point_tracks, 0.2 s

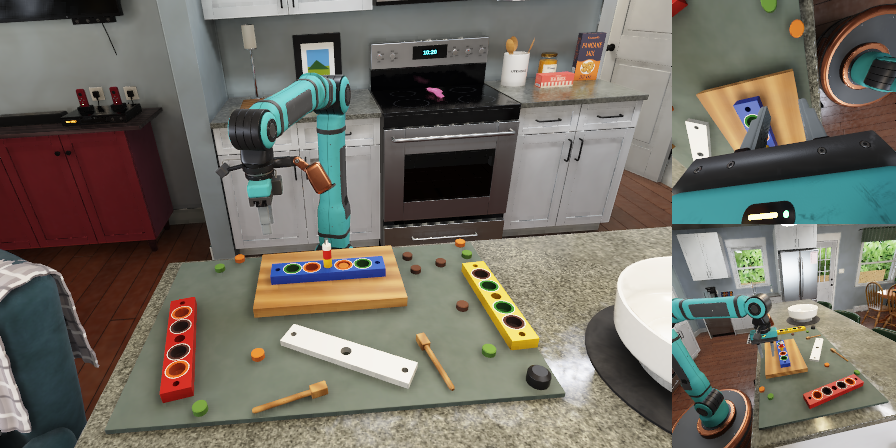R -159 0 1005, 6 88 48, -5 -48 88, 40. Base. Camera 610, -5 -88 -48
0: (259.1, 175.0, 0.947)
1: (265.5, 229.2, 0.978)
2: (267.8, 216.9, 1.031)
base: (0.000, 0.000, 0.000)

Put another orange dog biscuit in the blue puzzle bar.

0: (236.0, 186.9, 0.991)
1: (242.4, 238.4, 1.022)
2: (245.8, 226.1, 1.075)
